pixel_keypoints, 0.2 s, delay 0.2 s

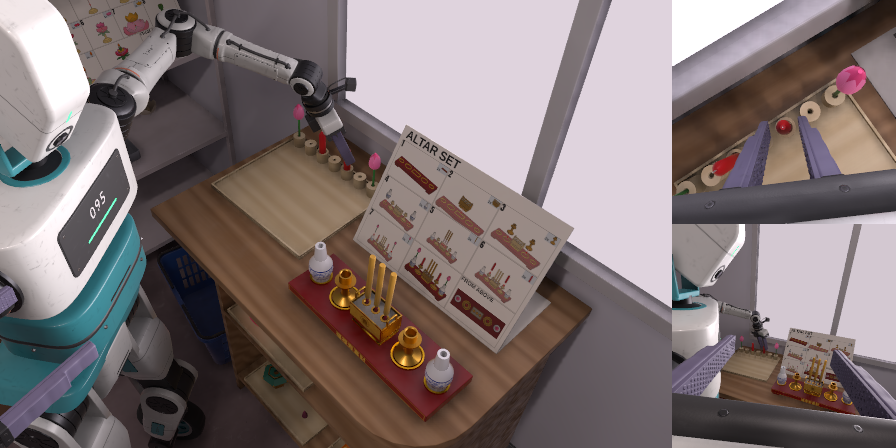R -341 119 730, 53 -56 64, 84 42 -34, 128. L 25 -176 1567, 35 56 75, 33 68 -65, 38. Camera 1089, 0 -70 -72

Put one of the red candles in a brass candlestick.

R127764500 L494349504513404508508390501
